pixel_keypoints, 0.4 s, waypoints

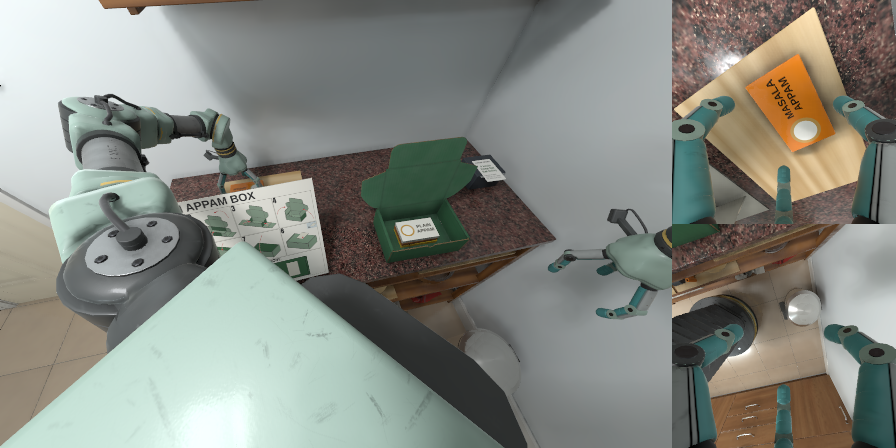R 528 122 469, 1 57 82, 83 45 -32, 101, tips 0 -59 147, 51 29 147, -51 29 146. L -342 -141 829, 0 57 82, -21 -81 55, 121, tips 0 68 147, 59 -35 147, -59 -34 146. Base. Head 37 55. Camera 1485, 0 -57 -82

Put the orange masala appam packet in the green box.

R815548499714562502787611497i500500500m500500500 L399414537411431535410473530t500501500i500499499m500499500 B500500500
